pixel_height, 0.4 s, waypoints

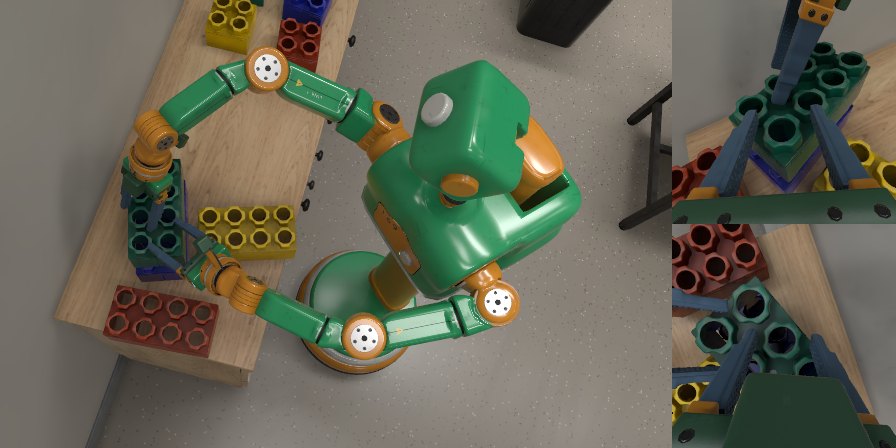R -212 1107 384, -23 93 -29, -77 0 63, 56. L -156 1104 341, -68 48 56, 64 0 77, 55. Camera 1285, 14 94 32, 99 -14 0

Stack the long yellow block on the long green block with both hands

R134205222 L164228225
